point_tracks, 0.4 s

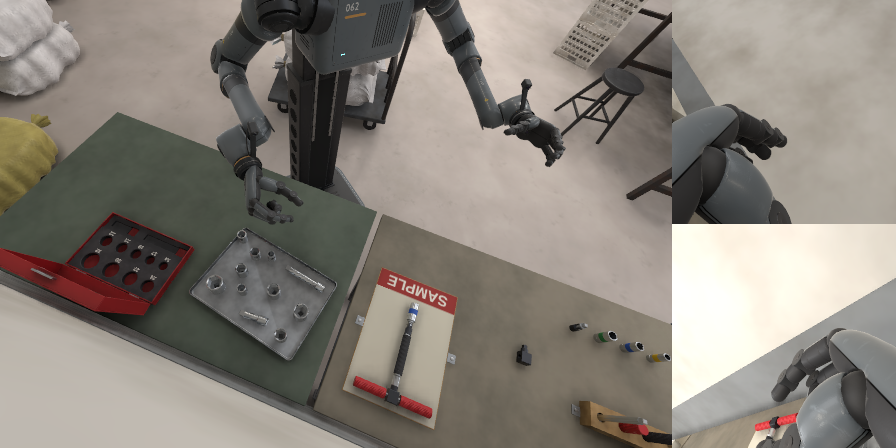R -101 -28 678, 89 45 9, -35 78 -51, 21, tips 18 18 124, 26 69 124, 6 44 74, -13 40 66. L 491 -207 762, -67 50 -55, -74 -53 42, 96, tips 17 13 122, 29 -106 124, 6 -107 125, -18 -107 121. Base. Camera 854, 11 -48 -87
0: (240.5, 185.5, 0.668)
1: (293.7, 203.5, 0.689)
2: (285.7, 217.7, 0.667)
3: (0.018, 0.018, 0.124)
4: (0.026, 0.069, 0.124)
5: (0.006, 0.044, 0.074)
6: (-0.013, 0.040, 0.066)
10: (545.0, 124.8, 0.829)
11: (508.6, 130.9, 0.786)
12: (555.5, 149.9, 0.738)
13: (0.017, 0.013, 0.122)
14: (0.029, -0.106, 0.124)
15: (0.006, -0.107, 0.125)
16: (-0.018, -0.107, 0.121)
base: (0.000, 0.000, 0.000)

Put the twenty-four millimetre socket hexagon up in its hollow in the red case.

0: (247.9, 196.4, 0.651)
1: (300.1, 214.5, 0.700)
2: (291.2, 233.0, 0.682)
3: (0.017, 0.015, 0.124)
4: (0.026, 0.078, 0.125)
5: (0.006, 0.044, 0.075)
6: (-0.013, 0.040, 0.067)
10: (545.0, 124.9, 0.829)
11: (508.5, 130.9, 0.787)
12: (555.5, 150.0, 0.738)
